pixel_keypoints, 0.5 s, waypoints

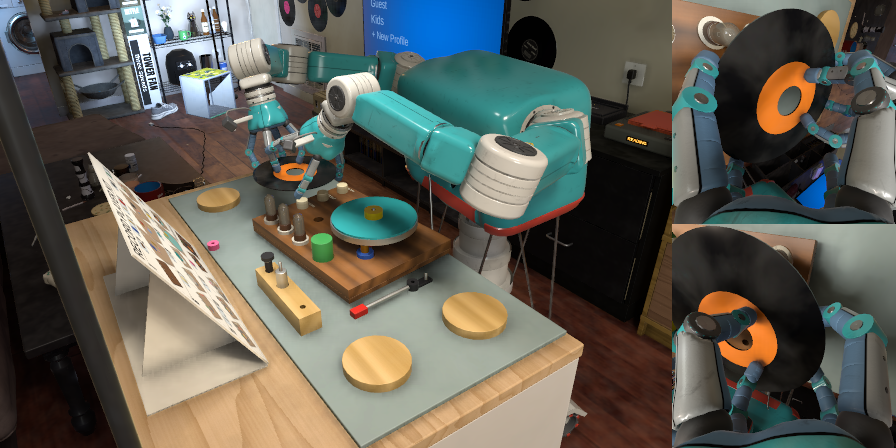R -116 -126 1134, 25 93 28, 6 -31 95, 67, tips 0 -40 123, 39 0 123, 0 40 123, -40 0 124. L -60 -118 1066, -42 43 80, -90 -32 -30, 126, tips 0 73 123, 73 0 123, 0 -73 123, -72 0 123. Base. Camera 584, -6 -87 -49

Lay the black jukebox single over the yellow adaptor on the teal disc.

R469330443483425450487414441t500501501i497500500m500495499r500500499 L544365437479400443546439443t500499501i494500502m500507502r499500501 B500500500
